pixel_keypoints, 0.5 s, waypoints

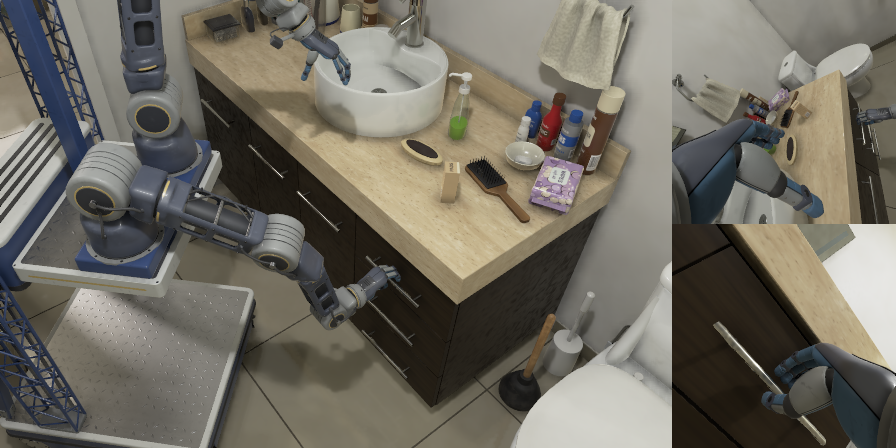R 143 152 1613, 61 13 78, 51 -81 -27, 24, tips 13 21 104, 18 58 105, 3 58 105, -10 58 102. L -26 -347 1406, 0 71 71, -99 -10 10, 81, tips 13 10 103, 18 -89 104, 3 -89 105, -11 -90 102. Camera 1325, 0 -71 -71

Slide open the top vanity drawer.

R529578507550588505556575508t500506500i500491500m500491500r500489500 L487212500
